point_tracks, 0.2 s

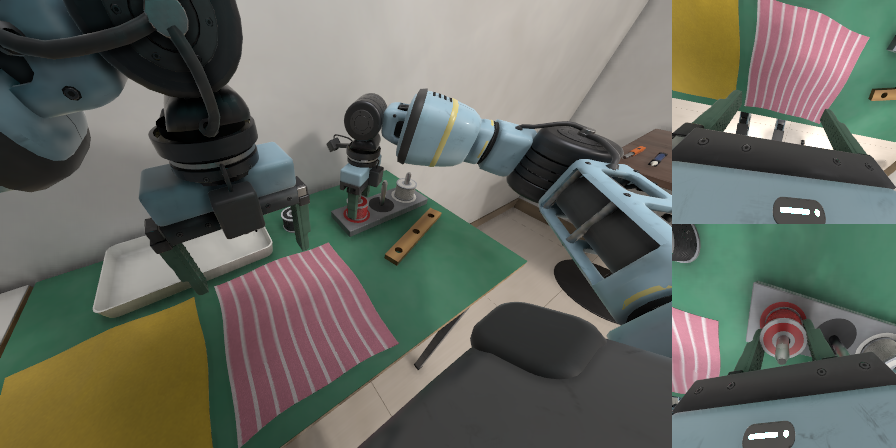R 55 -43 554, -1 75 66, 50 -57 65, 52. L -95 40 263, 0 74 67, 85 -35 39, 110. Base. Camera 1144, 0 -74 -67
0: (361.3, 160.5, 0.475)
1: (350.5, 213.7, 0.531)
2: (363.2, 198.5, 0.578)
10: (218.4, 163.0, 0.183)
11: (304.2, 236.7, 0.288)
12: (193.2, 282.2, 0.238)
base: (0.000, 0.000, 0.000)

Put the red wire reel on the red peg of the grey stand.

0: (361.3, 160.9, 0.475)
1: (349.3, 215.4, 0.527)
2: (364.1, 197.7, 0.582)
10: (218.6, 163.2, 0.183)
11: (304.2, 236.8, 0.288)
12: (193.3, 282.2, 0.238)
